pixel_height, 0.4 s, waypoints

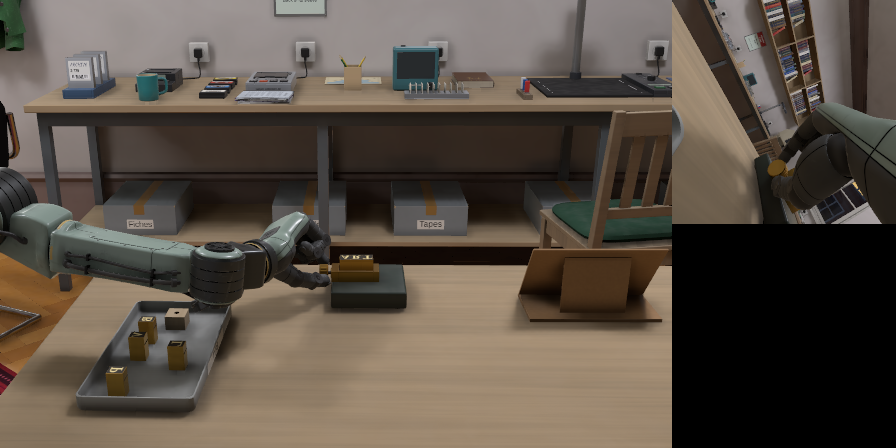R -29 503 1195, 63 63 45, 2 -59 81, 8, tips 16 38 147, 21 77 150, 8 53 76, -13 51 67. Base. Camera 550, 0 33 94, 100 1 0

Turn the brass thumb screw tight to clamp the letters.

R321270044512500500492t506515496i502484495m500501499r500501500
